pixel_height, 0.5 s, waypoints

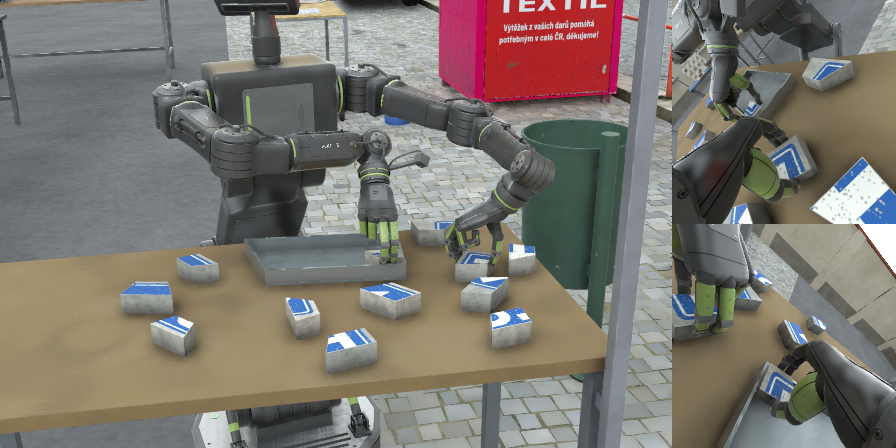R 79 656 1527, 0 99 -10, 6 -10 -99, 44, tips 14 16 124, 24 76 126, 6 76 126, -10 43 56, -22 41 51. L 255 664 1506, 0 100 1, 92 0 -39, 52, tips 15 -13 124, 24 -80 125, 7 -80 125, -10 -42 56, -22 -42 51. Base. Camera 705, -1 36 93, 100 3 0

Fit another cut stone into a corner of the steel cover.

R382240079500492500516t501493500i500509500m500509500r500498509l501498506 L474253048500501500486t503470493i499516498m499515497r499500501l501501501 B500500500
